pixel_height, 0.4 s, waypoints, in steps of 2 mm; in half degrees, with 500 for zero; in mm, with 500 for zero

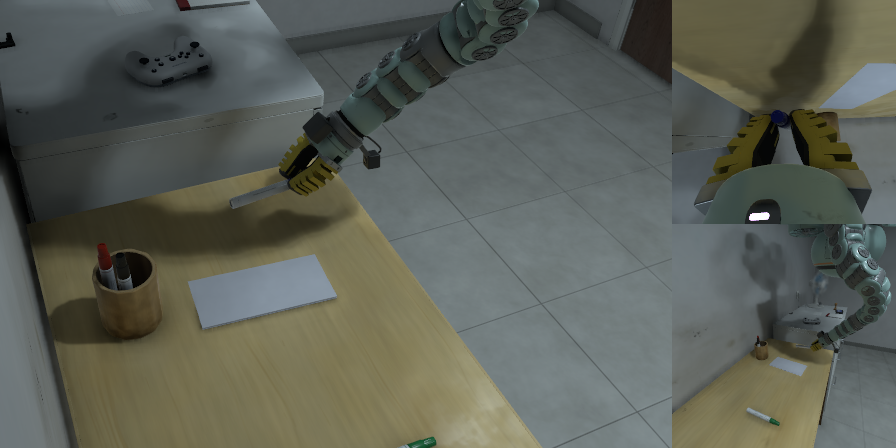R -27 727 943, -68 68 -27, 44 10 -89, 12. Camera 1553, 4 66 75, 100 -5 0

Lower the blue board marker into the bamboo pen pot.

R277166438539459515493
